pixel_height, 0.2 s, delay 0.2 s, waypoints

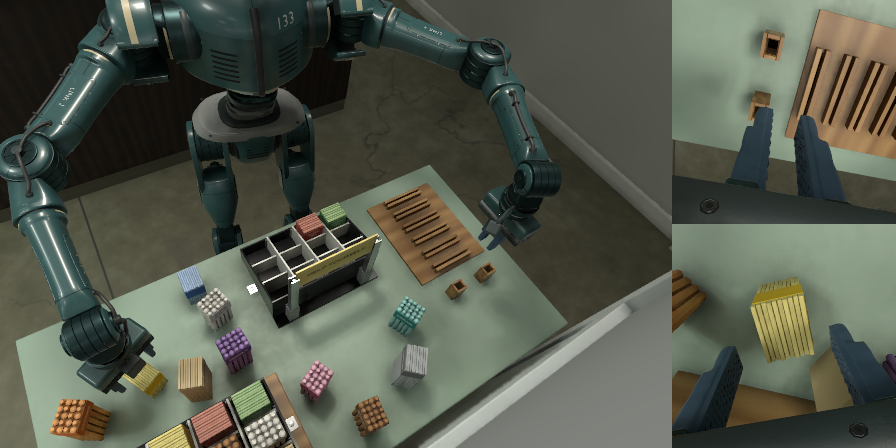R -294 838 196, 0 100 0, 50 0 87, 65. L 411 736 461, 0 100 0, -51 0 86, 18. Base. Camera 957, 9 83 54, 99 -10 0

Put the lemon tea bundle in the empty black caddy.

R135368114 L487239221500500499500 B500500500
